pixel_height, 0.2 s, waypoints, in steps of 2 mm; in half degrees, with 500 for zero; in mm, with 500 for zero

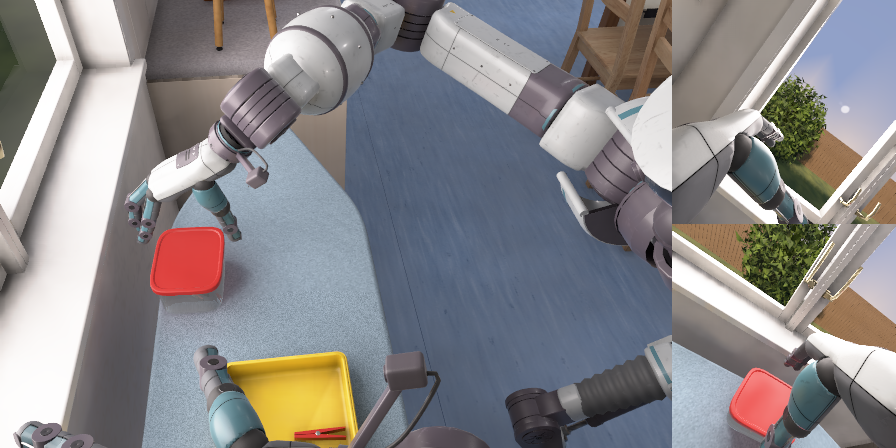R -228 656 636, -8 100 1, -100 -8 -5, 119, tips 21 -14 152, 30 126 155, 6 130 154. L -159 428 226, -68 26 69, 73 22 64, 119, tips 21 14 152, 30 -130 154, 6 -130 154. Camera 1671, 1 71 71, 100 -1 0

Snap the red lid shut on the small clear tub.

R204211527498500519499t499499500i500504498m500499500 L131400622500500500500t500500500
